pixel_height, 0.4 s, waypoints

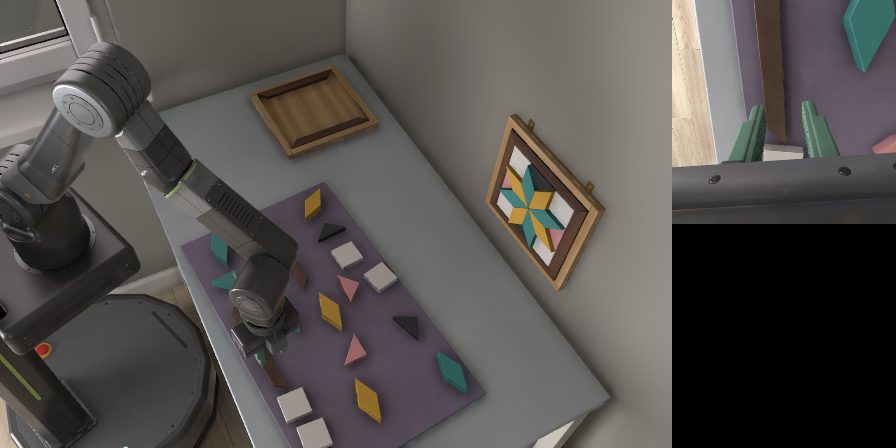R -123 1106 540, 0 100 0, 82 0 57, 32. Base. Camera 1169, 0 80 60, 100 0 0

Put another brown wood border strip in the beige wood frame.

R270352062500500500500 B509516475
